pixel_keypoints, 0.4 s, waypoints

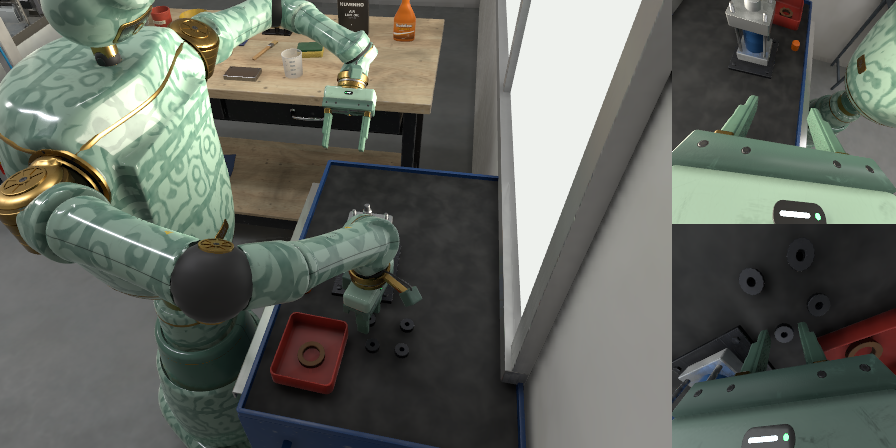R 61 173 917, 4 71 71, -45 64 -62, 40. L 16 -176 1081, -14 99 -6, -97 -13 18, 70. Base. Camera 795, -5 -70 -71

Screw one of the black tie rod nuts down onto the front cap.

R532580504538622505525658505 L514301502487377500526383500 B500500500
